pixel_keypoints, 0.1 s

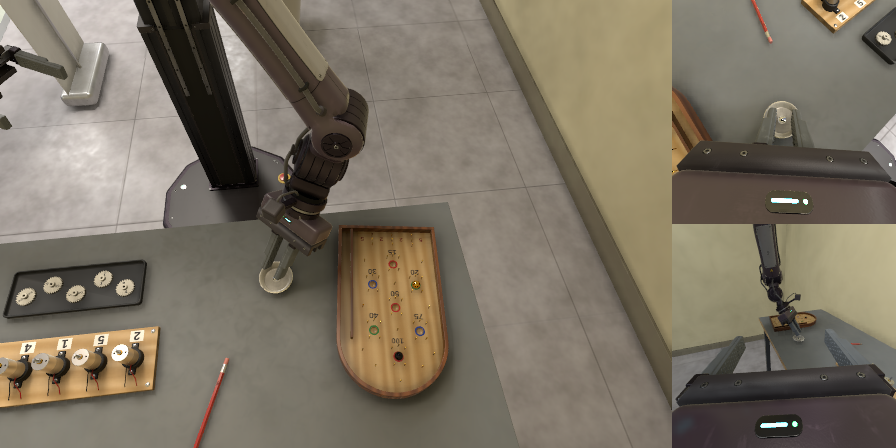R -446 -189 585, 95 30 -3, -27 78 -57, 110. L -104 73 685, -39 80 46, -77 -56 31, 20. Camera 1508, 1 -48 -87

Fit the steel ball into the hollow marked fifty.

R130270500224268500162348500 L463486518431560516447580517
